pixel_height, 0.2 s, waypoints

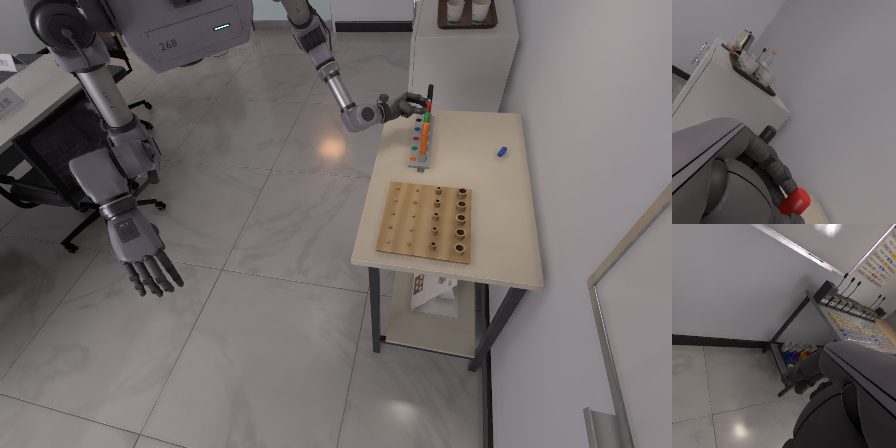R -422 607 419, 0 100 0, 52 0 -86, 96, tips 15 -12 123, 26 105 124, 5 106 125, -16 106 122, -40 102 103. L 231 709 1062, 95 23 -20, -21 4 -98, 15, tips 15 -30 125, 22 -61 126, 5 -60 126, -12 -43 56, -28 -40 51. Base. Camera 849, -8 77 63, 100 10 0

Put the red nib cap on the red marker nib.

R166263242 L425107141500498500501t500500499i500500500m500500499r500500500l500500500 B500500500
